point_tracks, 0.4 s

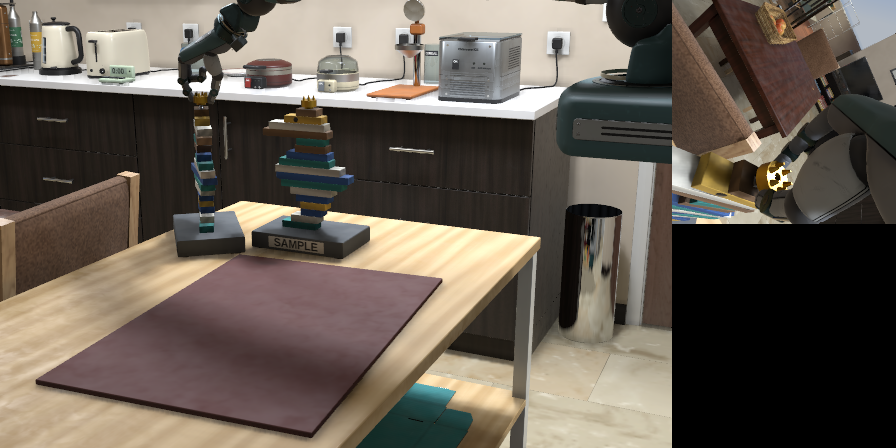R -261 -248 1727, -2 84 54, -97 -14 18, 12, tips 15 28 124, 16 66 126, 6 44 68. Base. Camera 526, -1 -96 -27
0: (196.3, 35.8, 1.662)
1: (207.8, 95.9, 1.724)
2: (192.1, 94.0, 1.730)
3: (0.015, 0.028, 0.124)
4: (0.016, 0.066, 0.126)
5: (0.006, 0.044, 0.068)
base: (0.000, 0.000, 0.000)

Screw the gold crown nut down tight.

0: (212.5, 33.3, 1.706)
1: (203.6, 96.0, 1.721)
2: (197.6, 94.1, 1.735)
3: (0.016, 0.043, 0.120)
4: (0.018, 0.049, 0.120)
5: (0.006, 0.044, 0.065)
